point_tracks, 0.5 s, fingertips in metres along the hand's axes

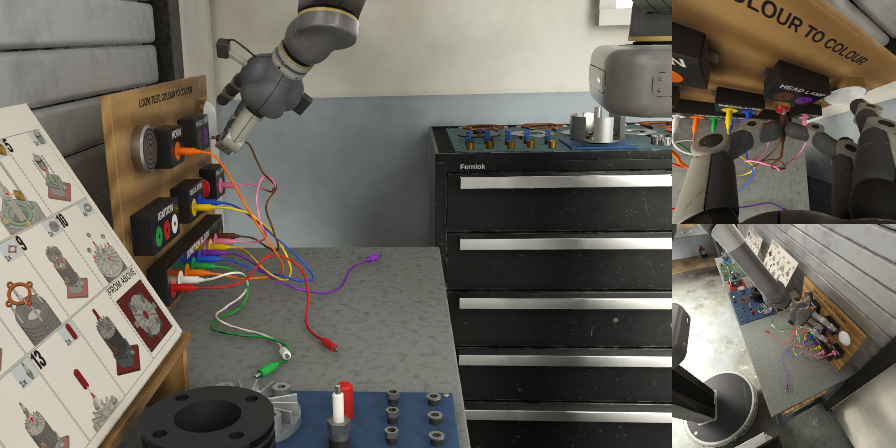R -178 -142 1238, -60 55 58, 14 -65 75, 2, tips 0 -14 159, 30 95 176, 0 11 162, -30 95 176. Base. Camera 411, -3 -97 -24
0: (266.1, 88.5, 1.168)
1: (224.1, 140.0, 1.229)
2: (227.5, 132.4, 1.246)
3 thumb: (0.000, -0.014, 0.159)
4 index: (0.030, 0.095, 0.176)
5 middle: (0.000, 0.011, 0.162)
6 ring: (-0.030, 0.095, 0.176)
base: (0.000, 0.000, 0.000)

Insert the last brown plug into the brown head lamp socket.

0: (257.3, 89.0, 1.167)
1: (216.5, 139.8, 1.231)
2: (219.8, 132.8, 1.246)
3 thumb: (0.000, 0.001, 0.149)
4 index: (0.030, 0.088, 0.179)
5 middle: (0.000, -0.014, 0.145)
6 ring: (-0.030, 0.087, 0.179)
